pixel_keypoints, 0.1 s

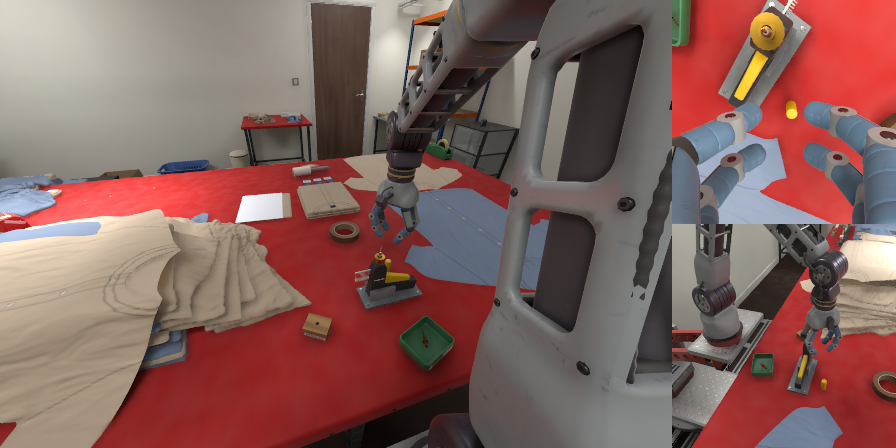R 145 21 605, 0 84 55, -78 -34 52, 31, tips 18 -24 147, 18 23 146, -18 23 146, -18 -23 147. Base. Camera 527, 0 -83 -55

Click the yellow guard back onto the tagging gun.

R560456546564520544544511538t500499500i500500501m500500500r500500499 B500500500
